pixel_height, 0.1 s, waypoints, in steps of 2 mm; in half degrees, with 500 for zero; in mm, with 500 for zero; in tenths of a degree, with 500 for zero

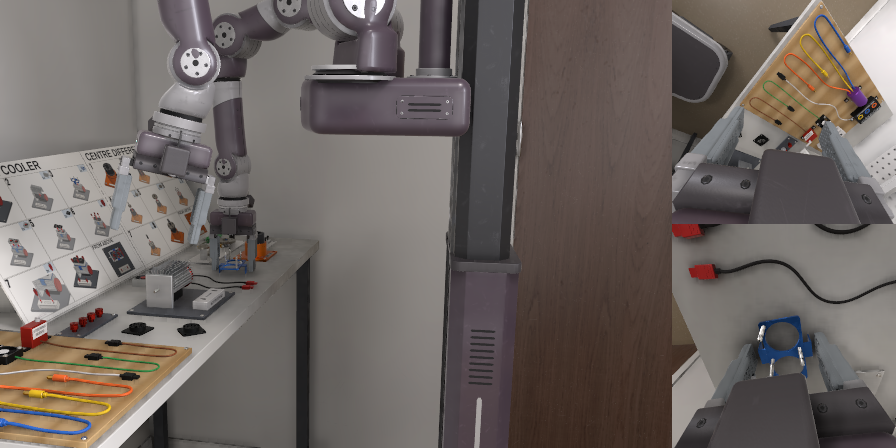R -225 380 1487, -1 100 1, -100 -1 7, 72. L -242 179 903, -24 97 -7, -91 -25 -34, 94. Base. Camera 1159, 0 19 98, 100 -1 0

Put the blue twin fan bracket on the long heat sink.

R233265387501500501497 L155226489501499501500 B500500500
